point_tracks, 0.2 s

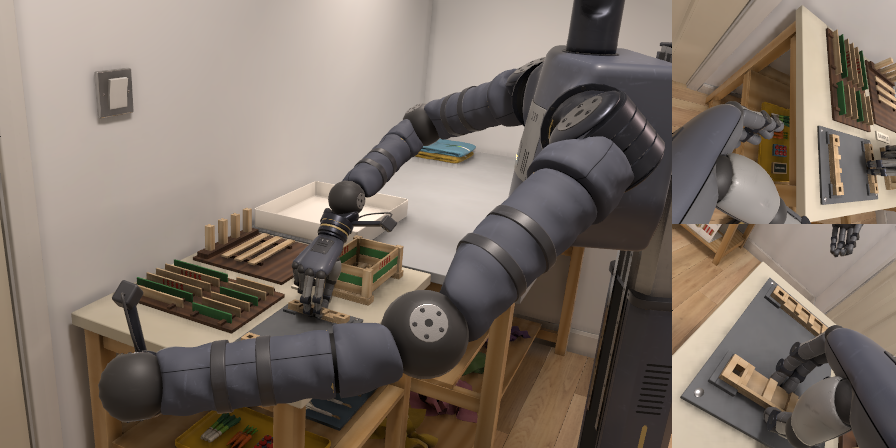R -32 160 1283, -10 96 24, -45 18 -88, 19, tips 15 29 124, 24 63 125, 6 63 125, -10 43 56, -22 42 51. L -184 187 929, 57 1 82, 79 -29 -55, 96, tips 15 12 123, 21 -106 124, 4 -106 125, -13 -107 122, -28 -104 102. Camera 609, 4 -94 -34
0: (324.2, 247.1, 1.254)
1: (323.1, 304.7, 1.301)
2: (313.3, 310.7, 1.266)
3: (0.015, 0.029, 0.124)
4: (0.024, 0.063, 0.125)
5: (0.006, 0.063, 0.125)
6: (-0.010, 0.043, 0.056)
7: (-0.022, 0.042, 0.051)
10: (128.6, 374.6, 0.831)
11: (230.3, 351.5, 0.897)
12: (173.0, 366.3, 0.961)
13: (0.015, 0.012, 0.123)
14: (0.021, -0.106, 0.124)
15: (0.004, -0.106, 0.125)
16: (-0.013, -0.107, 0.122)
17: (-0.028, -0.104, 0.102)

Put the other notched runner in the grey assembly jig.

0: (321.0, 250.4, 1.245)
1: (321.2, 306.9, 1.294)
2: (315.0, 311.8, 1.273)
3: (0.016, 0.040, 0.122)
4: (0.023, 0.058, 0.124)
5: (0.006, 0.057, 0.123)
6: (-0.010, 0.044, 0.056)
7: (-0.021, 0.041, 0.051)
10: (128.6, 374.5, 0.831)
11: (230.2, 351.5, 0.898)
12: (172.9, 366.3, 0.961)
